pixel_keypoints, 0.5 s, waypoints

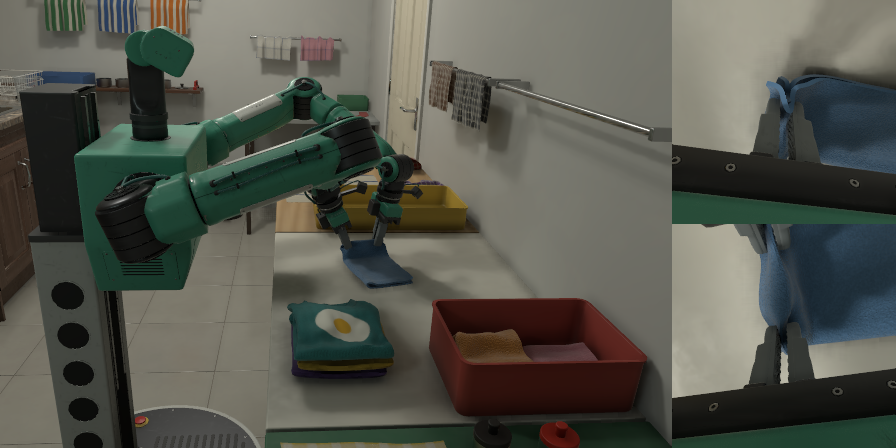R 27 50 1503, 32 79 53, 31 44 -84, 7. L 112 44 1527, -21 90 38, 30 43 -85, 8. Base. Camera 610, 3 -94 -34

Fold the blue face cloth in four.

R507473440517518455520525460 L564463442550522462548514456 B500500500
